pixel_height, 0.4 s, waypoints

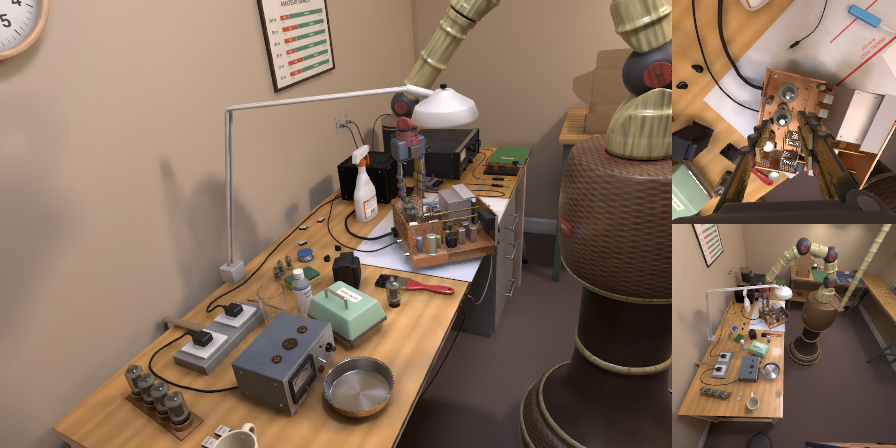R 158 582 1334, 0 100 1, 93 0 37, 44. Base. Camera 764, -6 44 89, 99 14 0

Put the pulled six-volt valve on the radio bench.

R411209124501500500482
